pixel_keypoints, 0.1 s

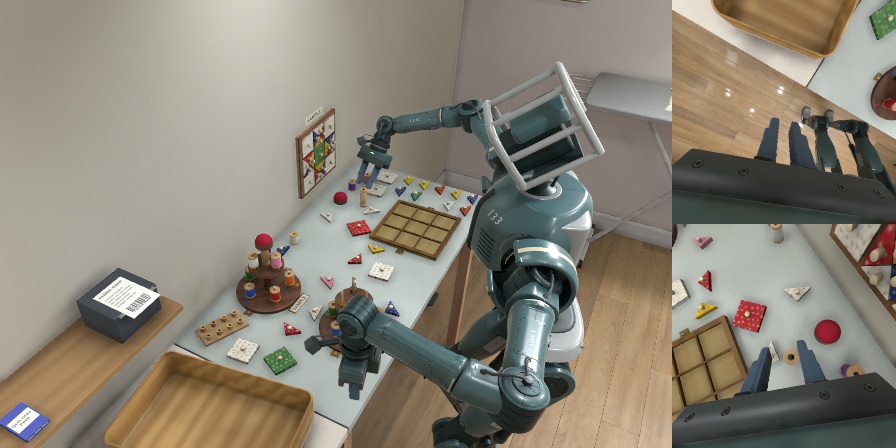R 97 -141 2040, -37 91 20, -72 -42 56, 36. L 40 331 1195, 1 79 61, 23 -60 77, 15. Base. Camera 1241, -1 -79 -61

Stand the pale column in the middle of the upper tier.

R540389504532442504521432504 L520685500 B500500500
